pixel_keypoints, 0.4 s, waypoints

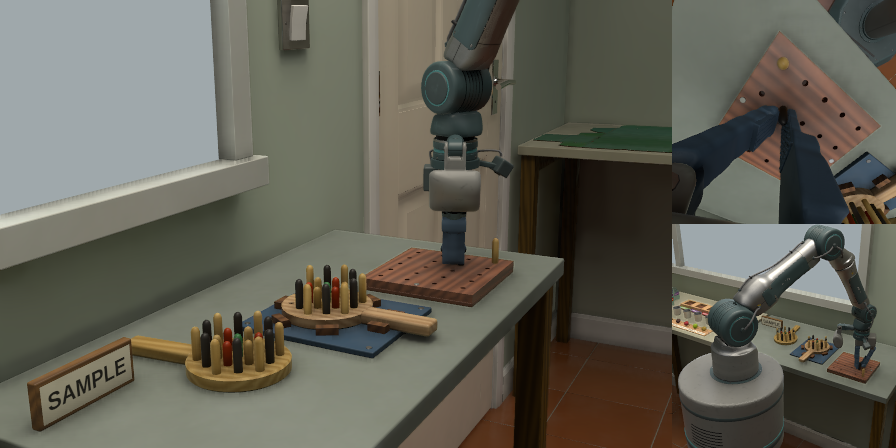R 175 46 1214, 2 97 24, -14 24 -96, 9. Base. Camera 1200, -2 -97 -25

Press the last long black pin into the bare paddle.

R616382489615500486614505492 B500500500
